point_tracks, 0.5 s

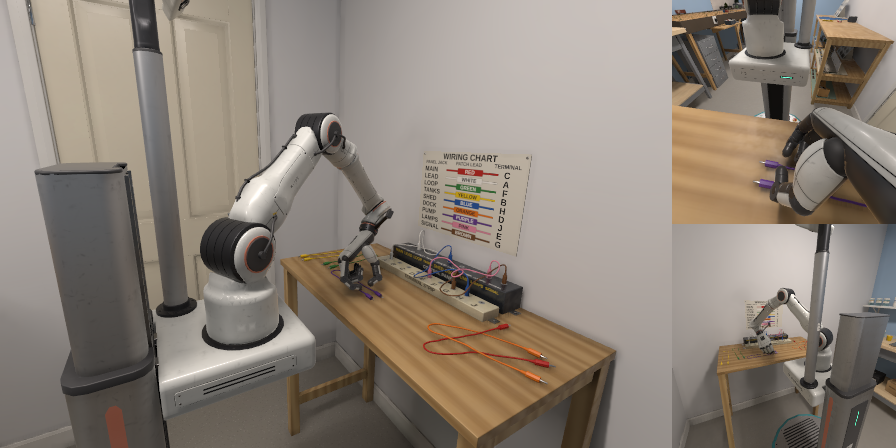R 95 208 1036, 28 94 -20, -93 22 -31, 8, tips 25 46 155, 25 87 157, 9 62 106, -14 57 94, -31 55 85. Base. Camera 472, 1 -97 -24
0: (353.7, 252.2, 1.059)
1: (368.6, 286.9, 1.040)
2: (360.8, 289.3, 1.031)
3: (0.025, 0.046, 0.155)
4: (0.025, 0.087, 0.157)
5: (0.009, 0.062, 0.106)
6: (-0.014, 0.057, 0.094)
7: (-0.031, 0.055, 0.085)
base: (0.000, 0.000, 0.000)

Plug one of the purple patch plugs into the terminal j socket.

0: (354.7, 261.0, 1.047)
1: (371.2, 295.5, 1.031)
2: (363.7, 298.4, 1.020)
3: (0.024, 0.045, 0.155)
6: (-0.014, 0.057, 0.093)
7: (-0.030, 0.055, 0.085)
